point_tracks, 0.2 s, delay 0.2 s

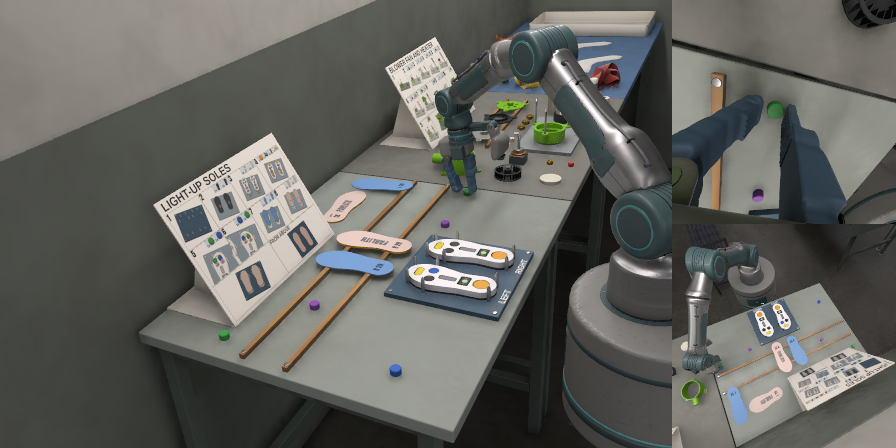R 367 -98 1783, 25 89 37, 82 1 -57, 27. Base. Camera 1594, -10 -88 -46
0: (461.7, 145.8, 1.739)
1: (461.4, 187.2, 1.797)
2: (477.6, 186.8, 1.770)
base: (0.000, 0.000, 0.000)

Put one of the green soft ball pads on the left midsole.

0: (461.6, 148.2, 1.742)
1: (461.3, 189.4, 1.800)
2: (477.4, 189.1, 1.773)
